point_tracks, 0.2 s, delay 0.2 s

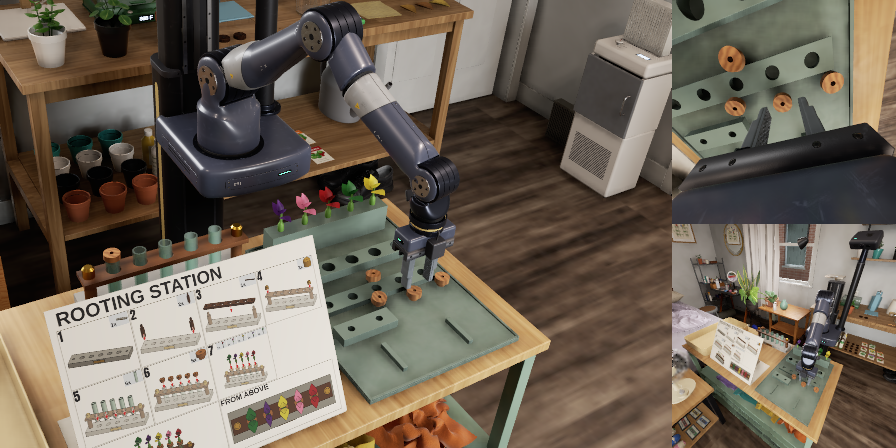R 157 103 1547, -8 81 58, 84 -26 47, 42. Base. Camera 1019, 8 -81 -58
0: (425.1, 226.0, 1.477)
1: (403.5, 281.1, 1.532)
2: (428.9, 271.9, 1.561)
base: (0.000, 0.000, 0.000)

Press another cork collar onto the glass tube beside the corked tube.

0: (424.1, 226.4, 1.476)
1: (402.6, 281.6, 1.531)
2: (428.1, 272.4, 1.560)
